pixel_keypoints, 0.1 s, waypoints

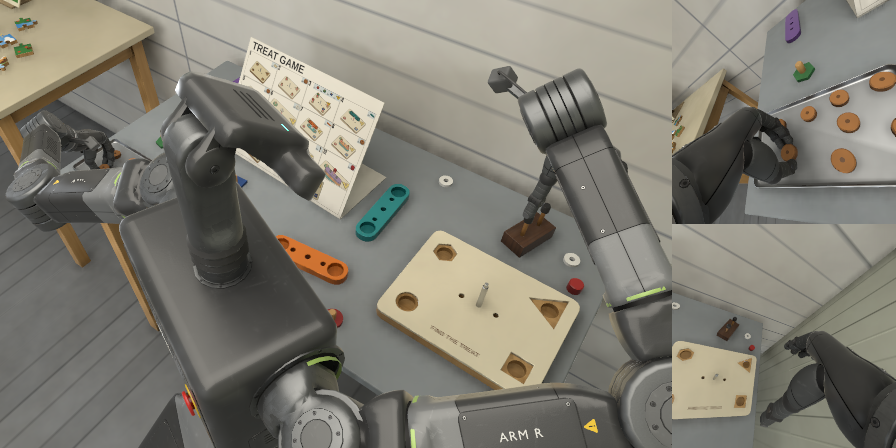R 315 -42 765, -1 65 76, 85 -39 35, 96, tips 15 -12 123, 21 106 124, 4 106 125, -13 107 122, -28 104 102. L -608 -153 1428, -1 65 76, -28 73 -63, 22, tips 15 -27 125, 24 -63 126, 7 -64 126, -10 -40 62, -21 -40 56. Base. Camera 1010, 1 -65 -76

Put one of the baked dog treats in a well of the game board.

R754354501692478500751431500 L253356498265416501270405495t500495499i499503499m500501500r500500500l500500500 B501499500
